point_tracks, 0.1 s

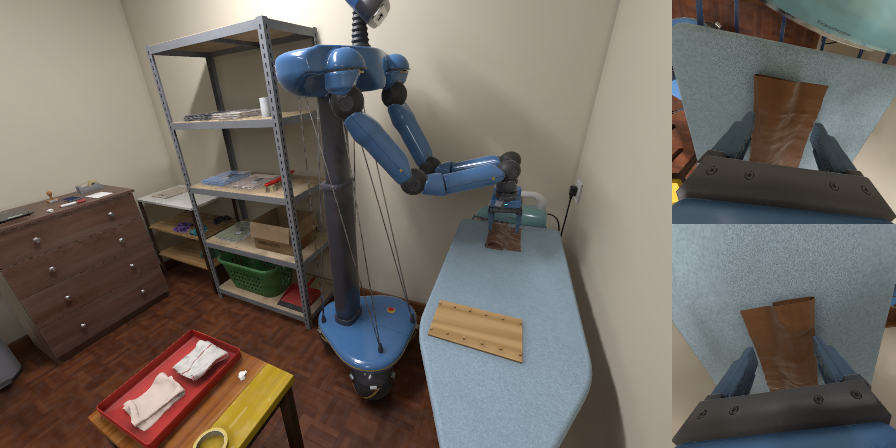R 635 13 1136, 17 88 44, -86 -8 50, 78. L 691 -31 1225, 10 94 32, 86 8 -51, 78. Base. Camera 1476, -8 -91 -41
0: (504.9, 197.4, 1.083)
1: (517.5, 227.7, 1.111)
2: (488.0, 225.4, 1.160)
10: (506.5, 186.6, 1.187)
11: (518.0, 216.2, 1.200)
12: (490.5, 214.5, 1.250)
base: (0.000, 0.000, 0.000)

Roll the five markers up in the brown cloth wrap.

0: (501.5, 197.6, 1.091)
1: (513.8, 227.6, 1.121)
2: (484.0, 224.9, 1.171)
10: (503.6, 187.2, 1.190)
11: (514.8, 217.0, 1.204)
12: (486.9, 214.8, 1.254)
